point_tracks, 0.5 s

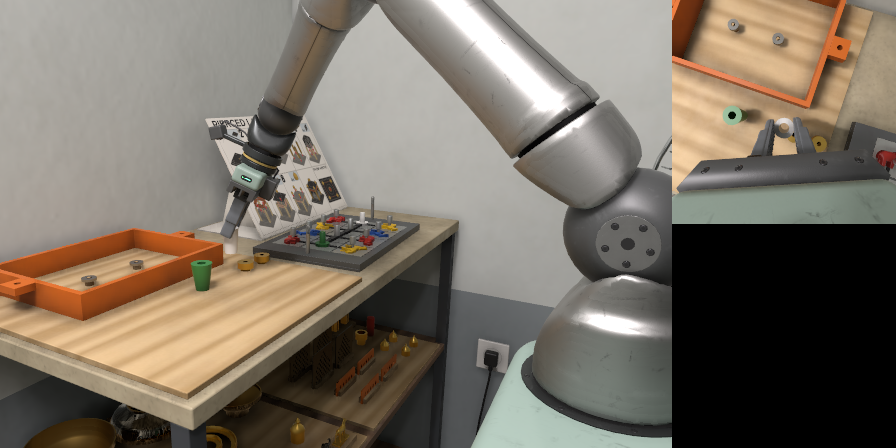R -186 7 957, -42 87 24, 7 -23 97, 26. Base. Camera 328, 1 -97 -24
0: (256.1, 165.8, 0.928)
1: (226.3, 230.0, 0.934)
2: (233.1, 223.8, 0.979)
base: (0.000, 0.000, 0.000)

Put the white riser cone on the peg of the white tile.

0: (306.1, 155.2, 1.022)
1: (280.7, 210.1, 1.058)
2: (285.6, 208.2, 1.076)
